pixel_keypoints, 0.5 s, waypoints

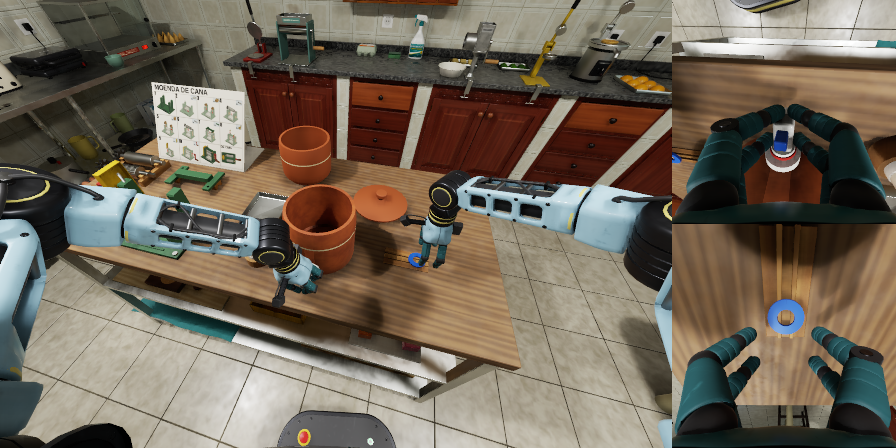R 257 78 673, 7 68 73, 23 -72 65, 57, tips 19 -36 131, 19 37 131, -19 37 131, -19 -36 131. L -82 154 625, 16 55 82, -96 -10 26, 2, tips 19 11 128, 19 -7 127, -19 -18 130, -19 17 130. Base. Camera 614, 0 -67 -74

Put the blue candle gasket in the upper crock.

R601496501591559497591522505t500500500i500500500m500500500r500500500 L453558503458584509477589495t500514503i500480505m500492501r500508501 B500500500
